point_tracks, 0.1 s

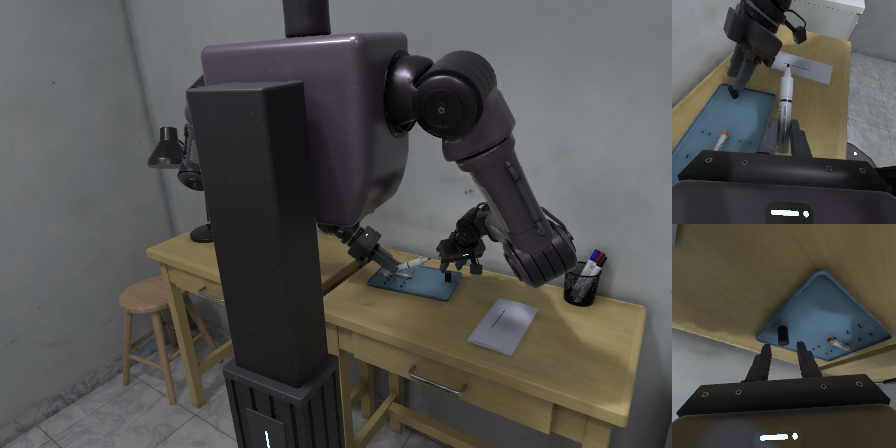R 319 119 1263, -6 56 83, -98 14 -16, 36. L 153 112 1194, 79 61 -5, -34 37 -87, 17. Base. Camera 656, -7 -93 -37
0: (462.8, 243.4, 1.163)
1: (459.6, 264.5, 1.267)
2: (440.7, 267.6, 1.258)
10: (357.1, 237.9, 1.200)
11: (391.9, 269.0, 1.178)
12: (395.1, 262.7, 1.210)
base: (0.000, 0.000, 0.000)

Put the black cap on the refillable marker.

0: (462.4, 244.4, 1.167)
1: (459.2, 265.3, 1.271)
2: (440.3, 268.4, 1.262)
10: (357.0, 237.9, 1.201)
11: (392.6, 267.5, 1.185)
12: (394.3, 264.1, 1.203)
